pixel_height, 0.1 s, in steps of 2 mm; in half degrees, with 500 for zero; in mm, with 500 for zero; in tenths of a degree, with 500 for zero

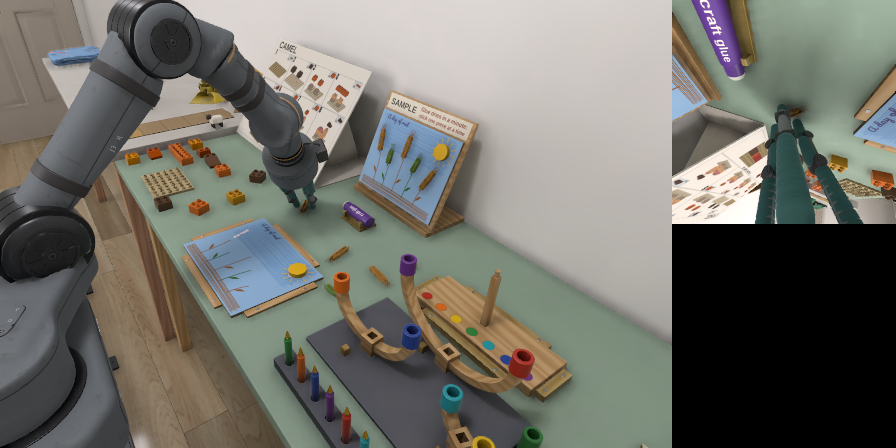R -68 516 893, 10 83 55, -15 56 -81, 27. Base. Camera 1276, 0 55 84, 100 -1 0

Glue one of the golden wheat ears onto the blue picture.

R303198380500500500487 B500500500
